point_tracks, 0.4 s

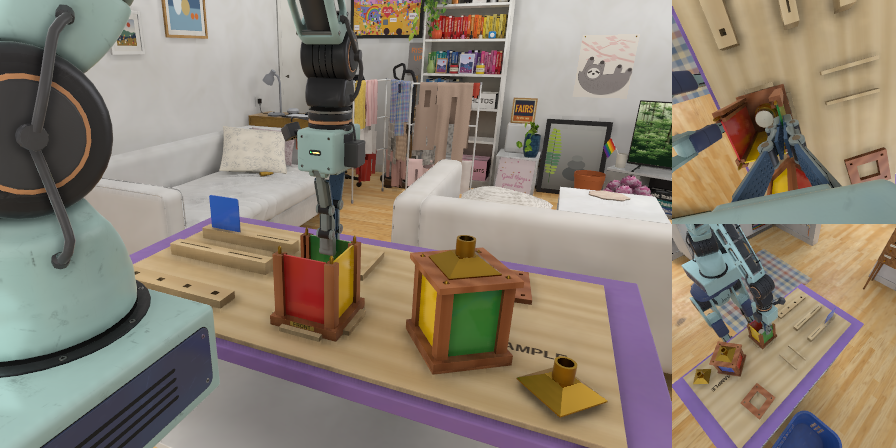R -10 28 756, -1 94 34, 43 -31 85, 2. Base. Camera 406, 0 -94 -34
0: (328.9, 167.0, 0.715)
1: (325.8, 243.2, 0.747)
2: (331.7, 238.5, 0.765)
base: (0.000, 0.000, 0.000)

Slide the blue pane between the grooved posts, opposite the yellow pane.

0: (328.8, 168.4, 0.715)
1: (322.6, 246.9, 0.738)
2: (334.5, 237.5, 0.775)
